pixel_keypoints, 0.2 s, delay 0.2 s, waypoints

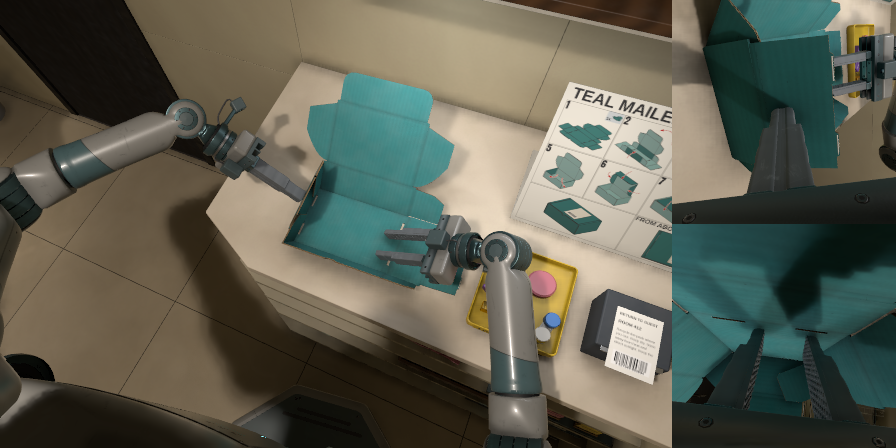R 109 44 993, -72 -3 70, -40 84 -38, 40. L -80 -62 970, 78 52 36, 50 -16 -85, 0. Base. Camera 934, -9 -44 -89

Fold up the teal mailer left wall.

R597539509555517511545553511 L420409499471457499467460499 B500500499
